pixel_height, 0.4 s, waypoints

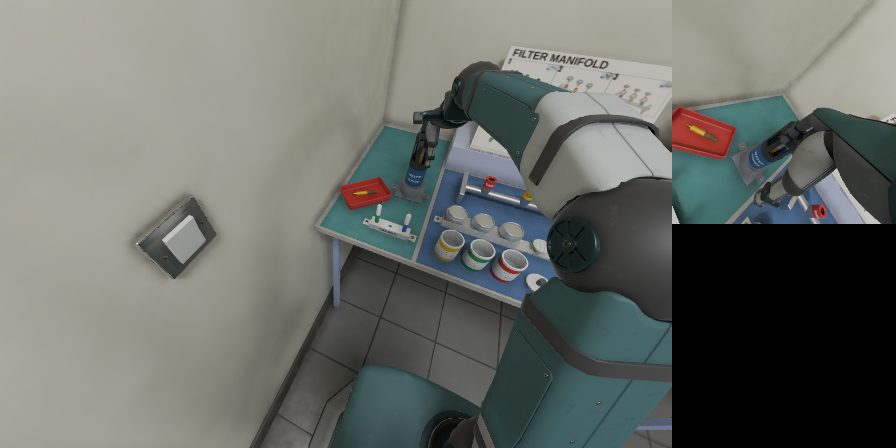R 234 399 571, 0 100 0, 6 0 100, 53, tips 15 -3 125, 18 86 127, 6 44 74. Base. Camera 616, 0 78 63, 100 0 0

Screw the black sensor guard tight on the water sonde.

R422141215500501500509t500500500i501519496m500500500 B500500500
